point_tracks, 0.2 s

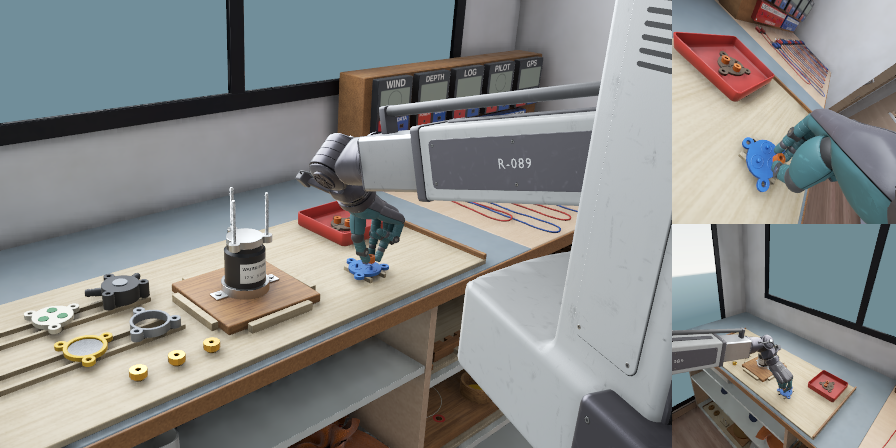R 61 55 1239, -2 92 39, 68 -27 69, 7, tips 16 37 122, 23 60 122, 6 59 123, -8 28 64, -17 31 56. Base. Camera 572, 3 -92 -38
0: (372.4, 190.4, 1.193)
1: (364.4, 256.1, 1.229)
2: (374.2, 251.5, 1.248)
3: (0.016, 0.037, 0.122)
4: (0.023, 0.060, 0.122)
5: (0.006, 0.059, 0.123)
6: (-0.008, 0.028, 0.064)
7: (-0.017, 0.031, 0.056)
base: (0.000, 0.000, 0.000)

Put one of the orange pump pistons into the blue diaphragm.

0: (372.8, 194.1, 1.193)
1: (366.1, 259.1, 1.232)
2: (373.3, 255.7, 1.246)
3: (0.016, 0.047, 0.117)
4: (0.023, 0.057, 0.121)
5: (0.006, 0.052, 0.120)
6: (-0.008, 0.028, 0.063)
7: (-0.016, 0.031, 0.057)
